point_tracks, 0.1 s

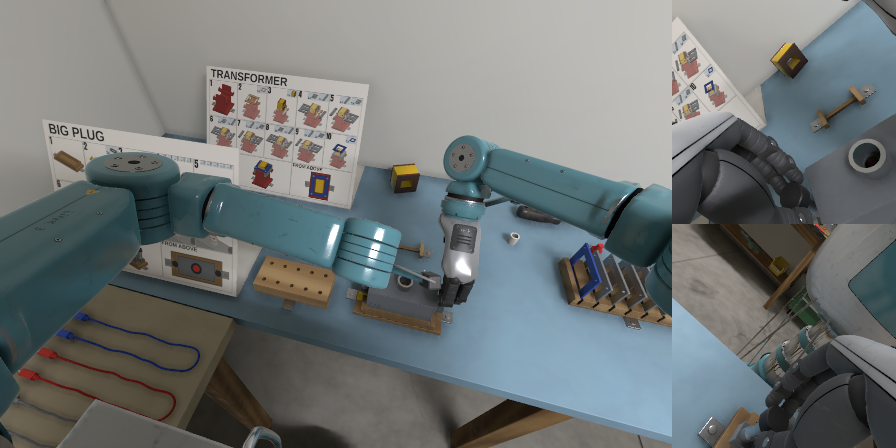R 196 113 537, 0 67 74, -26 72 -65, 21, tips 15 27 124, 24 62 126, 7 64 125. L 56 84 563, 0 66 75, -7 75 -66, 20, tips 15 -27 124, 25 -62 126, 7 -63 126. Base. Head 15 48. Camera 576, 0 -67 -74
0: (469.2, 245.4, 0.448)
1: (447.1, 278.0, 0.550)
2: (446.7, 297.9, 0.524)
3: (0.015, 0.027, 0.124)
4: (0.024, 0.062, 0.126)
5: (0.007, 0.064, 0.125)
10: (371.4, 226.0, 0.473)
11: (365.6, 278.5, 0.549)
12: (365.6, 260.0, 0.576)
13: (0.015, -0.027, 0.124)
14: (0.025, -0.062, 0.126)
15: (0.007, -0.063, 0.126)
base: (0.000, 0.000, 0.000)
head: (0.263, 0.838)

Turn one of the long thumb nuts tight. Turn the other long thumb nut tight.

0: (469.2, 245.3, 0.448)
1: (447.7, 282.1, 0.545)
2: (446.0, 293.3, 0.530)
3: (0.016, 0.042, 0.120)
4: (0.023, 0.057, 0.124)
5: (0.006, 0.060, 0.123)
10: (371.3, 226.4, 0.474)
11: (364.8, 274.8, 0.556)
12: (366.2, 264.0, 0.571)
13: (0.016, -0.041, 0.121)
14: (0.023, -0.058, 0.124)
15: (0.006, -0.059, 0.124)
